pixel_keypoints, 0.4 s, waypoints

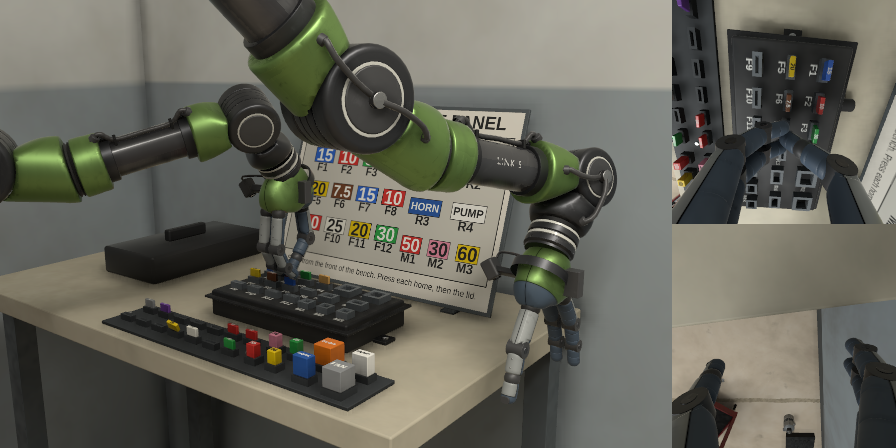R 245 177 905, 1 98 22, 66 -17 74, 126, tips 0 -75 146, 12 74 147, -12 74 147. L -69 64 1102, 1 98 22, 64 -18 75, 0, tips 0 4 144, 12 -3 145, -12 -3 146. Base. Camera 376, -1 -98 -22

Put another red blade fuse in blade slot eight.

R704574499670746499725690499 L449434498459550501445557495t500509502i500490501m500490501 B500500500
